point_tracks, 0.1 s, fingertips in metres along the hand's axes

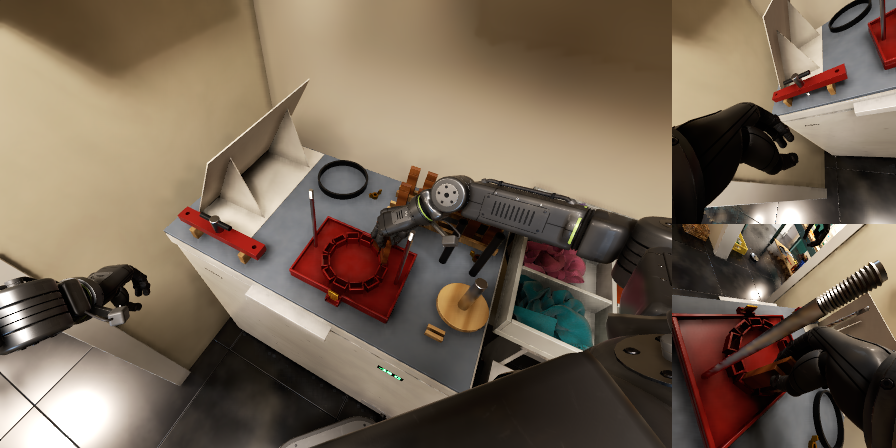R 120 42 710, -3 49 87, -100 1 -4, 9, tips 13 27 105, 20 49 106, 6 49 106, -9 36 47, -18 35 43. L -364 137 560, 0 61 79, 11 79 -60, 14, tips 12 -26 104, 20 -53 105, 6 -53 106, -9 -33 56, -18 -33 50. Base. Head -17 52. Camera 721, 0 -61 -79
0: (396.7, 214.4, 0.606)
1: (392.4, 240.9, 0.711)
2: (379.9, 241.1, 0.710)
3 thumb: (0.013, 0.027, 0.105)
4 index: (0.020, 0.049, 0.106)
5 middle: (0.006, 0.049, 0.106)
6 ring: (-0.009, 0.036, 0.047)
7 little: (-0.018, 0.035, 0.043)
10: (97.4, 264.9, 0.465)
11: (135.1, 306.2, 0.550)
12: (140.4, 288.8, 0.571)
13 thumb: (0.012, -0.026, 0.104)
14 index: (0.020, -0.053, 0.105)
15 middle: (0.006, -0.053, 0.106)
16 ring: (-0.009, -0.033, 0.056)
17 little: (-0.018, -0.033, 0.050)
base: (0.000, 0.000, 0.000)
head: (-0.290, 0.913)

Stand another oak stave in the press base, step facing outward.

0: (396.3, 216.3, 0.611)
1: (390.1, 242.4, 0.716)
2: (381.7, 242.5, 0.715)
3 thumb: (0.014, 0.042, 0.100)
4 index: (0.019, 0.042, 0.103)
5 middle: (0.005, 0.043, 0.103)
7 little: (-0.018, 0.034, 0.043)
10: (97.4, 264.9, 0.465)
11: (135.0, 306.3, 0.550)
12: (140.4, 288.7, 0.571)
13 thumb: (0.012, -0.025, 0.105)
15 middle: (0.006, -0.052, 0.106)
17 little: (-0.017, -0.033, 0.050)
head: (-0.288, 0.913)
